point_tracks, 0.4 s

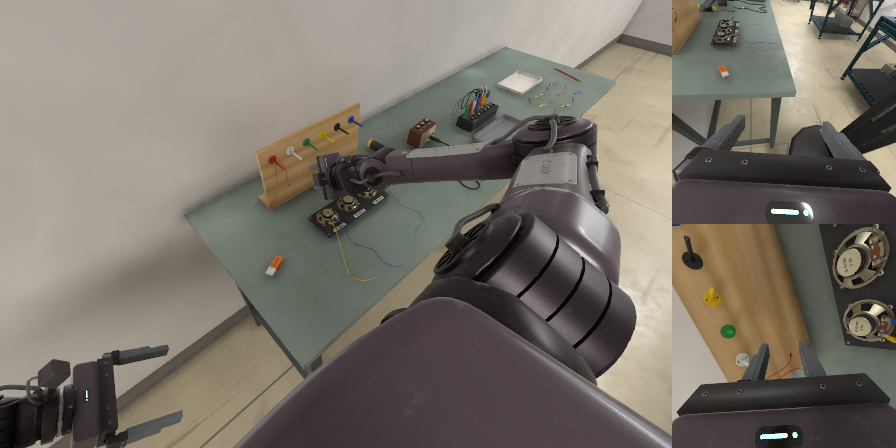R -54 -131 859, -46 -12 88, 19 96 22, 43. L -286 267 517, 73 6 68, 51 63 -59, 110. Camera 712, 0 -65 -76
0: (335.2, 175.3, 0.754)
1: (313.3, 165.0, 0.852)
2: (317.9, 187.1, 0.866)
10: (71.6, 406.9, 0.435)
11: (172.7, 420.7, 0.479)
12: (158.8, 348.2, 0.556)

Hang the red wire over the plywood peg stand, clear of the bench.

0: (342.3, 176.3, 0.734)
1: (318.9, 165.7, 0.832)
2: (323.5, 188.4, 0.846)
10: (71.4, 407.0, 0.435)
11: (172.6, 420.7, 0.479)
12: (158.6, 348.2, 0.556)
